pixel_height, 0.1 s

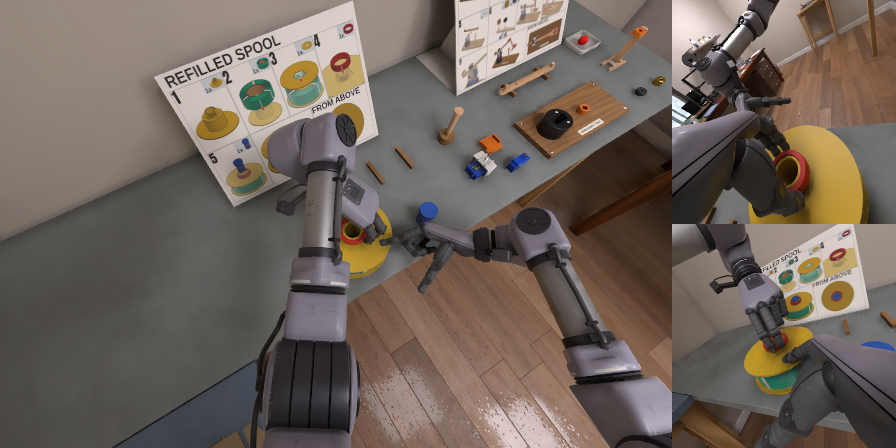R 132 589 169, -70 54 -47, -55 3 84, 72, tips 15 -12 123, 26 105 124, 5 43 74, -11 40 66, -27 38 60. L 28 566 233, 1 100 0, -92 1 39, 55, tips 15 -10 124, 23 -80 125, 5 -81 125, -12 -43 56, -28 -40 51. Base. Camera 646, -1 92 40, 100 1 0

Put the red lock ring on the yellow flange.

R403266049496501497499t500500500i500502499m500500500r500500500l500500500 L352229080500478500501t501500500i500498500m500498500r500500500l500500500 B500500500
